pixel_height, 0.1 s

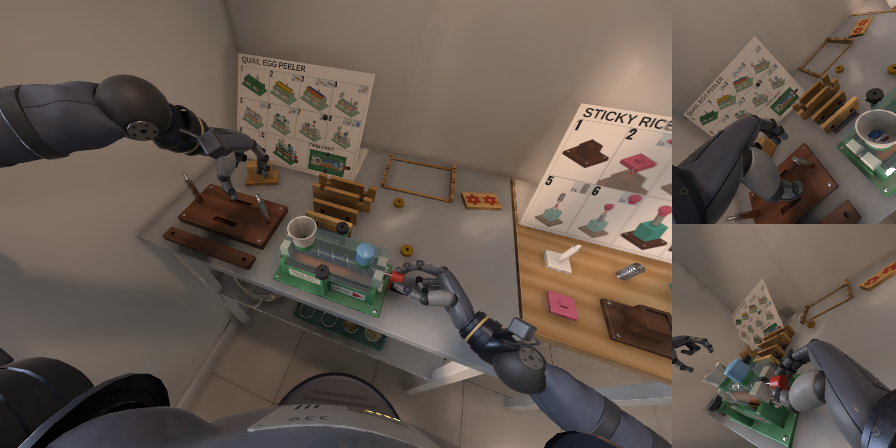R 132 466 220, -94 19 29, 29 -1 96, 14, tips 15 32 125, 24 61 125, 6 61 125, -10 43 56, -22 42 51. L -179 351 380, 0 100 0, -51 0 -86, 66, tips 15 -6 124, 23 -87 125, 7 -88 125, -10 -41 66, -22 -39 60. Base. Head 6 52. Camera 544, 0 79 61, 100 0 0

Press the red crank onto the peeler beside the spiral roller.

R401278078500500500487t502522492i498492497m499488494r500500500l500500501 L247181193500500500501t500500500i500500500m500500500r500500500l500500500 B500500500
